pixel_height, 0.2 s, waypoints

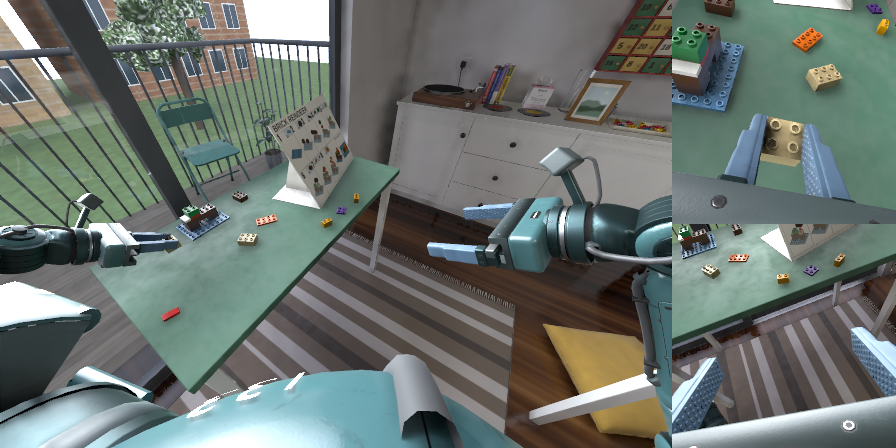R 199 256 271, -54 56 63, 73 -5 68, 110. L -404 388 374, 50 58 65, 80 -1 -60, 30. Base. Camera 483, 0 67 75, 100 0 0

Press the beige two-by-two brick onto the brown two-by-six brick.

R455229227 L184213105500503500471 B500500500
